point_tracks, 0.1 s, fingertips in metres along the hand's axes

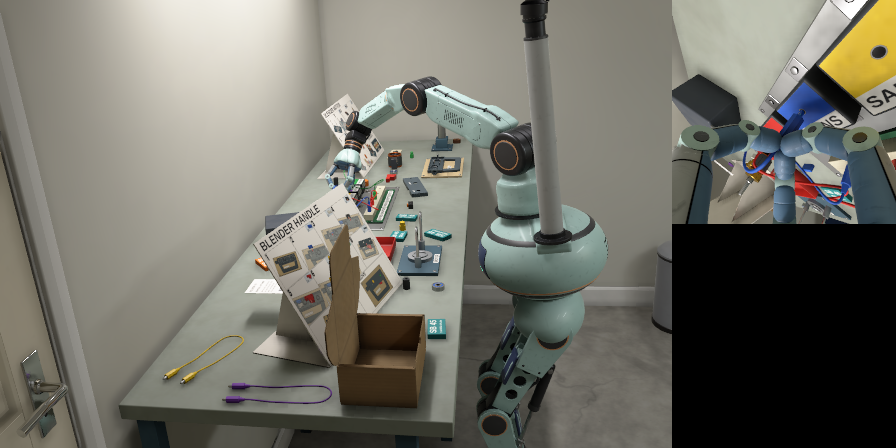R 12 -104 2279, -27 94 -21, 96 25 -13, 2, tips 0 -11 133, 6 3 130, -8 5 133. Base. Camera 1629, -9 -94 -34
0: (348.3, 158.5, 2.304)
1: (335.4, 190.8, 2.280)
2: (341.7, 192.4, 2.277)
3 thumb: (0.000, -0.011, 0.133)
4 index: (0.006, 0.003, 0.130)
5 middle: (-0.008, 0.005, 0.133)
base: (0.000, 0.000, 0.000)

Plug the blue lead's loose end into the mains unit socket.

0: (348.4, 159.9, 2.302)
1: (335.8, 192.3, 2.278)
2: (341.6, 193.8, 2.276)
3 thumb: (0.000, -0.007, 0.129)
4 index: (0.002, 0.002, 0.129)
5 middle: (-0.002, 0.000, 0.127)
